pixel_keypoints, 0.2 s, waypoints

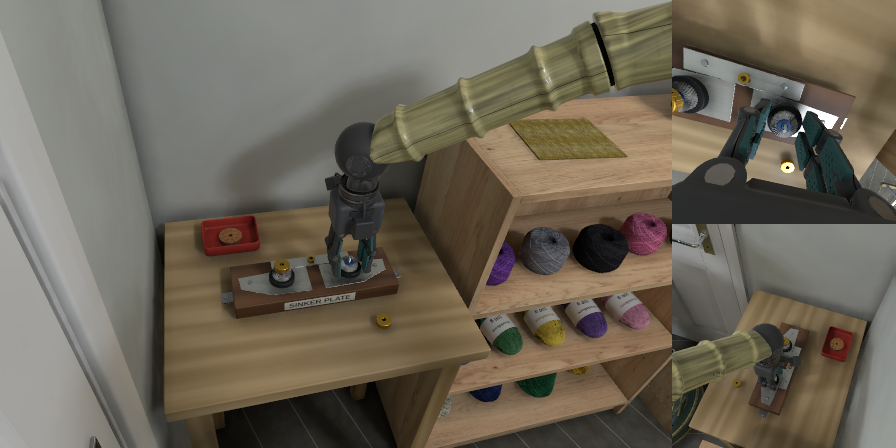R 25 63 876, -7 74 66, 97 -11 23, 44. Base. Camera 1512, 7 -75 -66

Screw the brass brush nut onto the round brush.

R519473498 B500500500
